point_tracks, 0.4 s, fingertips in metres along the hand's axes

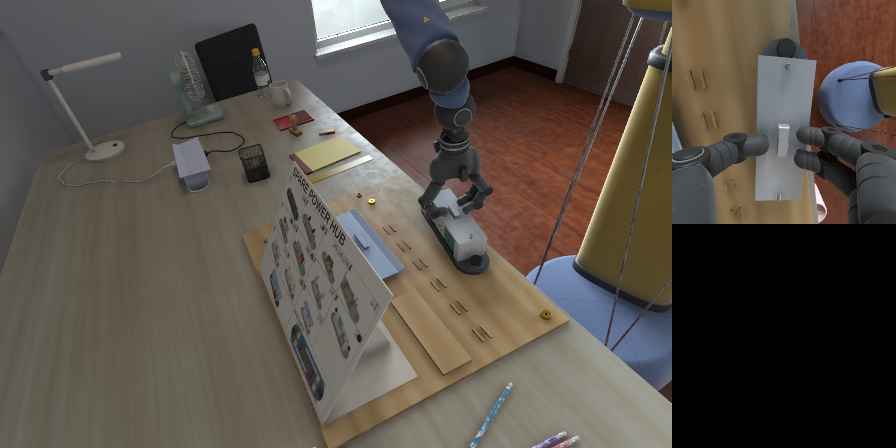R 284 -31 935, 20 72 66, 96 -29 3, 29, tips 0 -28 159, 15 23 160, -15 23 160. Camera 707, -13 -75 -65
0: (453.6, 169.0, 0.856)
1: (443.9, 212.8, 0.934)
2: (463.4, 206.8, 0.936)
3 thumb: (0.000, -0.028, 0.159)
4 index: (0.015, 0.023, 0.160)
5 middle: (-0.015, 0.023, 0.160)

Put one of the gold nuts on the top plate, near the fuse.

0: (424.6, 156.7, 0.888)
1: (418.3, 200.7, 0.964)
2: (433.8, 193.1, 0.974)
3 thumb: (0.000, -0.025, 0.159)
4 index: (0.015, 0.024, 0.160)
